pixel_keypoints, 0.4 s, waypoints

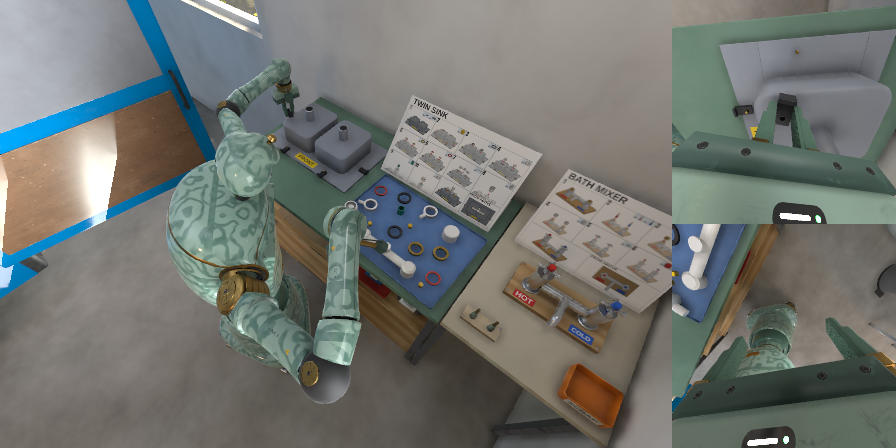R 25 121 855, 3 56 83, 12 82 -56, 110. L -216 -515 1483, 5 58 81, 86 -44 26, 21. Base. Camera 1067, -3 -56 -83

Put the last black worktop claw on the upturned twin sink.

R508532500 L441300550448331547444335548 B500500500
